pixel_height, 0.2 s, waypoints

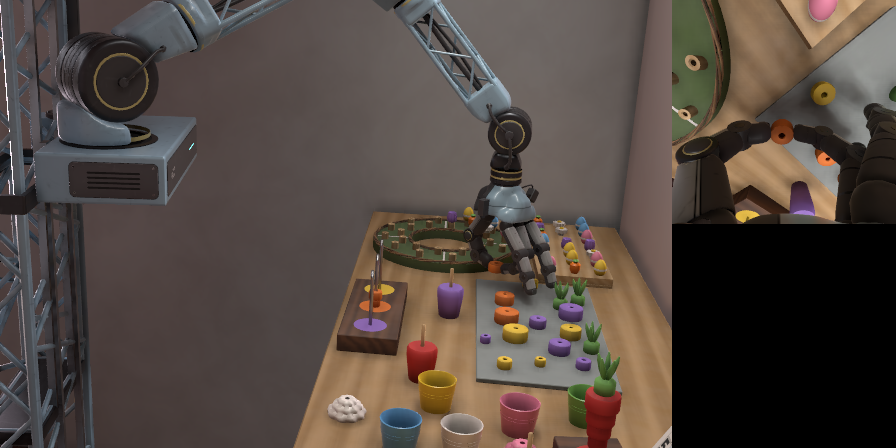R 338 594 1680, 0 100 1, 63 1 -78, 25, tips 0 -27 158, 30 108 168, 0 21 160, -30 108 169. Base. Camera 636, 1 29 96, 100 -3 0

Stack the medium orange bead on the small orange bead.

R486255076499496501485t500505499i500492505m500493497r500492505
